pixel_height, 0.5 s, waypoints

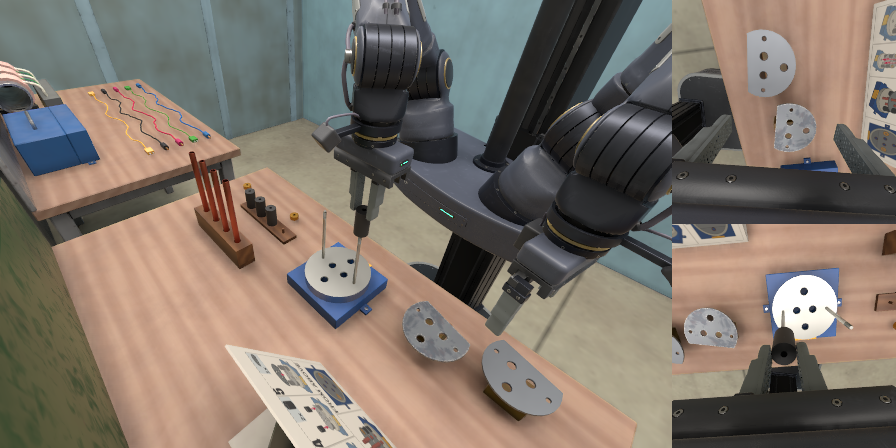R 63 309 418, 0 100 1, -69 0 72, 26. L 271 339 255, 0 100 0, -85 0 -52, 110. Base. Camera 552, 3 64 77, 100 -5 0

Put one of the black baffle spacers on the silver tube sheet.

R363212233500500500475 L524303213 B500500500
